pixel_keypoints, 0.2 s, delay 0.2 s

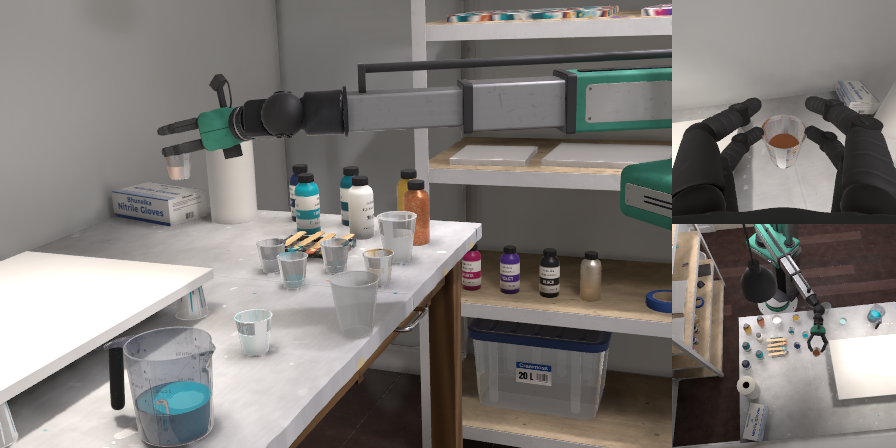R -283 -154 1560, -80 10 59, 56 -24 79, 44, tips 18 -31 146, 18 30 146, -18 31 147, -18 -32 147. Camera 511, -5 -97 -26

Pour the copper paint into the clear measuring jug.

R389317493328340492354333495t500500500i500500500m500490498r500510498
